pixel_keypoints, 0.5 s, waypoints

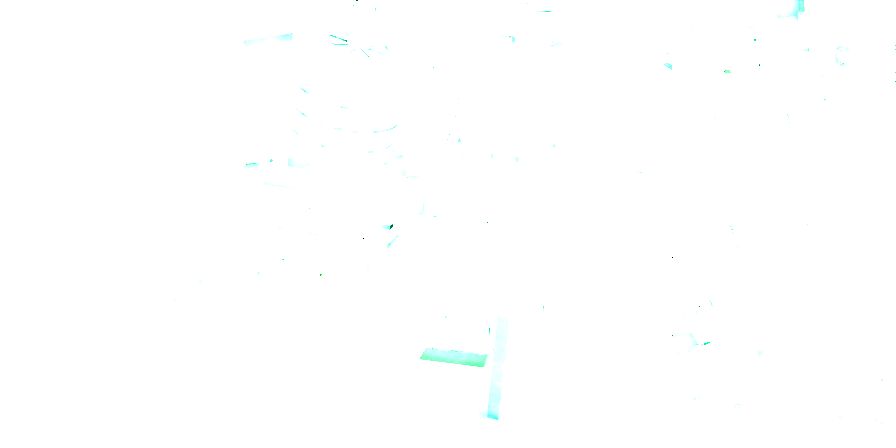R 316 -183 1102, 0 93 36, 79 -22 58, 128. L 18 -23 815, -2 93 36, 91 17 -39, 17. Base. Camera 403, 1 -93 -36

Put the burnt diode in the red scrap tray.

R694226500 L538361492549507491521500492 B500500500
